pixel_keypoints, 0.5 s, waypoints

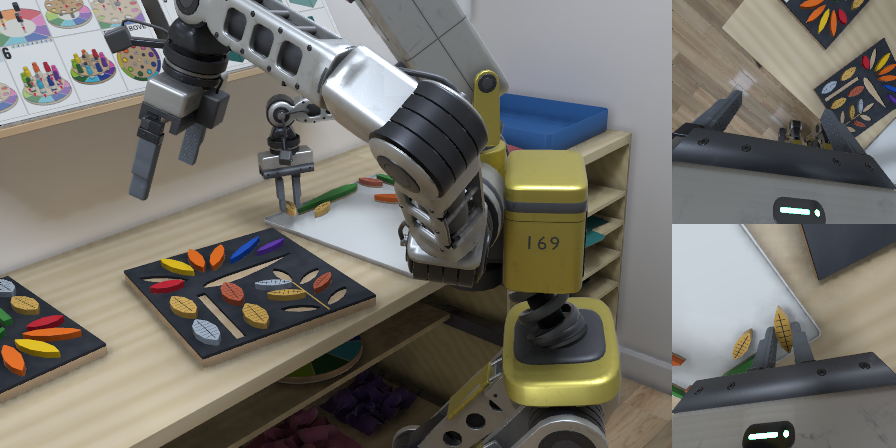R -101 -44 1732, 7 92 38, -95 18 -26, 21. L -198 -64 920, -33 82 47, 28 -39 88, 110. Base. Camera 668, -7 -92 -38

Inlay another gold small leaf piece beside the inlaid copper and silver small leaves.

R456415395470500394454501403
